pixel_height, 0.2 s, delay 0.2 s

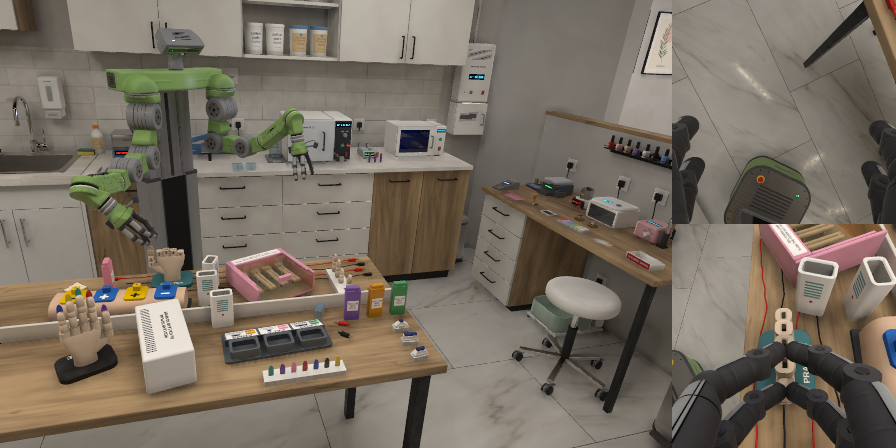R -606 656 1410, 67 72 17, 25 0 -97, 0, tips 18 -5 147, 18 8 147, -18 8 147, -18 -6 147. L -116 575 1984, 22 96 -15, -20 -10 -97, 126, tips 18 74 147, 18 -74 147, -18 -74 147, -18 74 147. Base. Camera 836, 2 38 93, 100 -5 0

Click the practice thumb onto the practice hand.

R150241162t500505498i500494497m500495497r500507497 L303174261500500500500 B500500500
